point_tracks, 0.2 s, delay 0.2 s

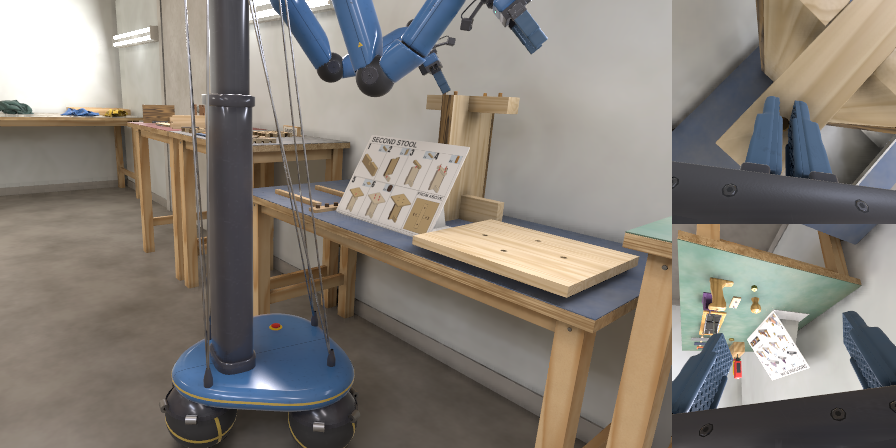R 433 -392 1038, 60 80 -1, 29 -21 93, 94. L 377 -465 1651, 47 88 7, -29 23 -93, 11. Base. Camera 1089, 4 -97 -26
0: (501.2, -2.0, 1.039)
1: (537.5, 38.1, 0.985)
2: (532.5, 45.4, 1.091)
10: (428.5, 56.7, 1.643)
11: (444.0, 88.0, 1.637)
12: (444.7, 88.3, 1.665)
base: (0.000, 0.000, 0.000)

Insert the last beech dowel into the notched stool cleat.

0: (501.1, -2.1, 1.038)
1: (537.4, 38.0, 0.984)
2: (532.4, 45.3, 1.090)
10: (428.3, 57.4, 1.643)
11: (444.0, 88.7, 1.642)
12: (444.5, 88.9, 1.660)
